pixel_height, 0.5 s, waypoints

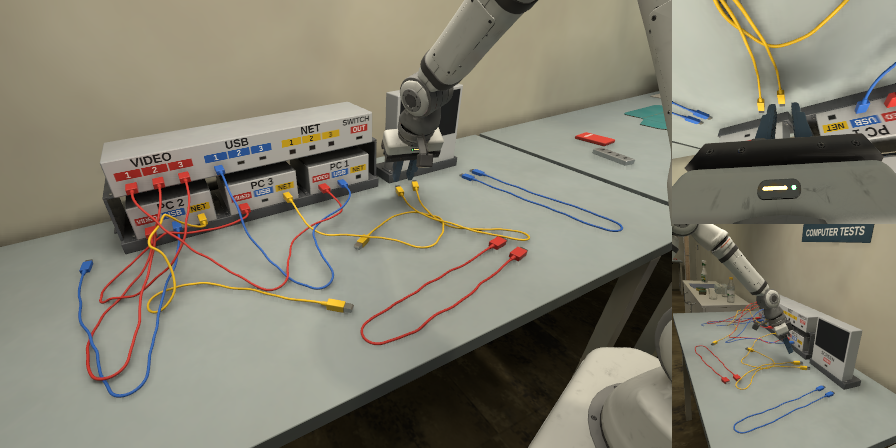R 134 344 750, -6 89 45, -99 0 -14, 21. Camera 412, -2 53 85, 100 5 0

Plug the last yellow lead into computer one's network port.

R400185024500503500500
